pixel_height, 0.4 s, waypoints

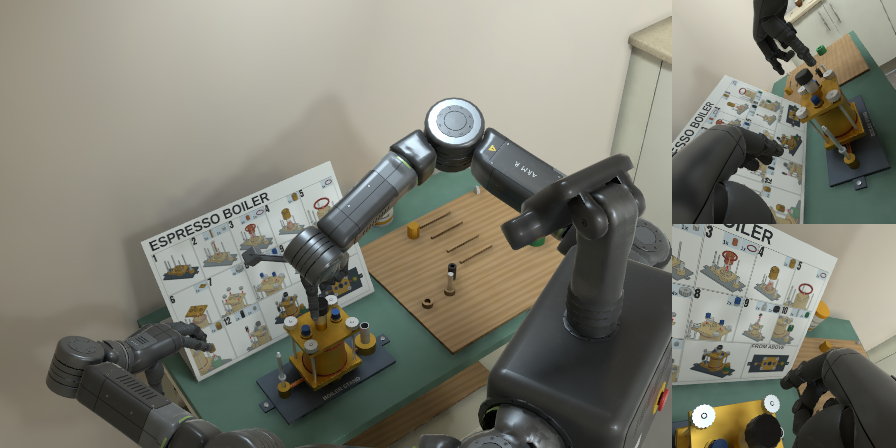R -93 1054 1006, -3 100 0, 10 0 99, 55, tips 15 2 126, 20 95 127, 5 49 102, -10 40 66, -21 39 60. L -319 1073 856, 19 96 22, -61 28 -74, 96, tips 15 12 123, 21 -106 124, 4 -106 125, -13 -107 122, -28 -104 102. Base. Camera 1281, -4 66 75, 100 6 0

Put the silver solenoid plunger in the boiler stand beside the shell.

R317293227500500500515t501486497i495510496m501494473r500500500l500500500 L181371208 B500500500
